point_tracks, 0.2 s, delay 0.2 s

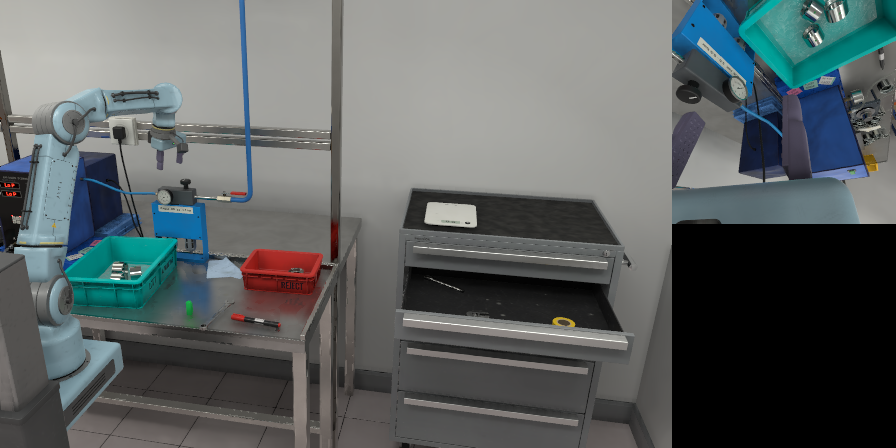R -507 -171 1720, -18 89 43, -46 31 -83, 72. Base. Camera 899, 1 -94 -35
0: (162.7, 124.4, 1.669)
1: (171.3, 160.5, 1.759)
2: (149.1, 167.7, 1.682)
base: (0.000, 0.000, 0.000)

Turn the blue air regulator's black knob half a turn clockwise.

0: (178.5, 134.2, 1.745)
1: (179.0, 167.0, 1.836)
2: (168.0, 176.5, 1.752)
